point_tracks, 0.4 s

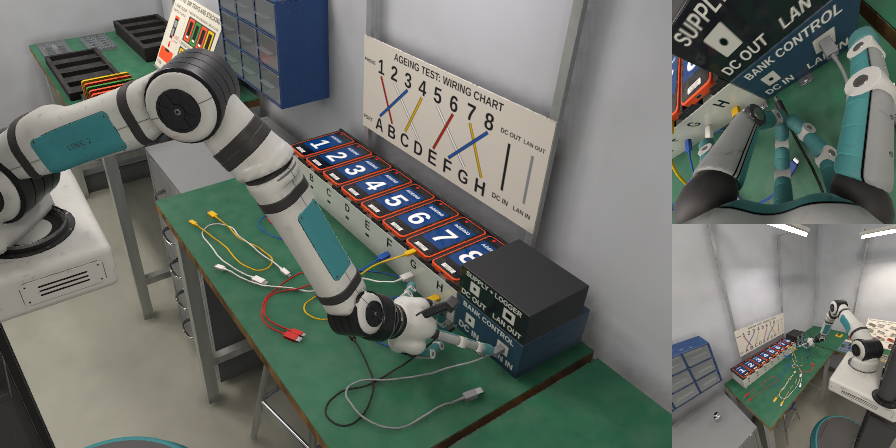R 193 200 1130, 65 24 72, -50 85 16, 2, tips 0 -7 144, 98 -32 141, 8 6 145, -8 6 146, -103 -33 138. Base. Camera 861, -1 -82 -57
0: (402.2, 322.6, 1.043)
1: (442.1, 325.9, 1.128)
2: (435.9, 335.7, 1.132)
3: (0.000, -0.007, 0.144)
4: (0.098, -0.032, 0.141)
5: (0.008, 0.006, 0.145)
6: (-0.008, 0.006, 0.146)
7: (-0.103, -0.033, 0.138)
base: (0.000, 0.000, 0.000)

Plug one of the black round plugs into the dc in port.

0: (413.6, 321.9, 1.046)
1: (452.3, 323.1, 1.132)
2: (447.0, 332.1, 1.135)
4: (0.097, -0.032, 0.141)
5: (0.004, 0.006, 0.144)
6: (-0.003, 0.005, 0.144)
7: (-0.105, -0.034, 0.136)
